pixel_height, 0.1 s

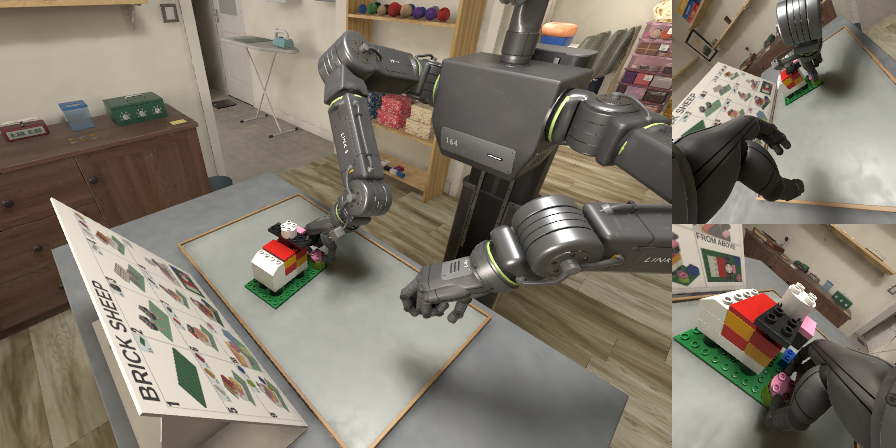R -38 496 560, -8 99 -9, -79 -1 61, 16, tips 14 18 91, 14 58 92, 5 37 56, -8 35 50, -18 34 45. L 149 397 329, 0 100 0, 95 0 -32, 40, tips 12 -12 104, 20 -65 105, 5 -66 105, -8 -33 55, -18 -32 50. Base. Camera 535, 1 59 81, 100 -1 0

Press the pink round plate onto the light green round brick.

R316257036500499500498t500502499i500497499m500500500r500501499l500501500 L433310138500500500501t500500500m500500500r500500500l500500500 B500500500
